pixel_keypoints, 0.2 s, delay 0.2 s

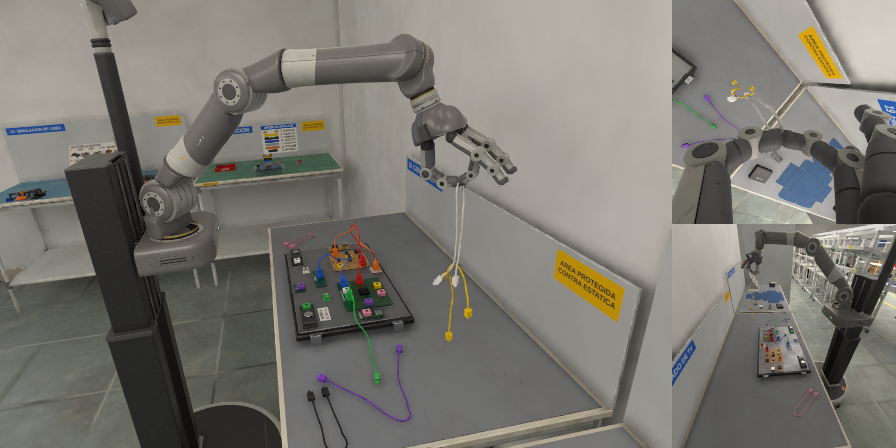R 269 -87 886, 45 88 17, 69 -21 -70, 0, tips 0 -13 158, 30 94 176, 0 6 160, -30 94 176. Base. Camera 739, -6 -93 -36

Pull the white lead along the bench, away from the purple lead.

R602362536619437537628434537t500506496i500500500m500491495r500501500 B500500500
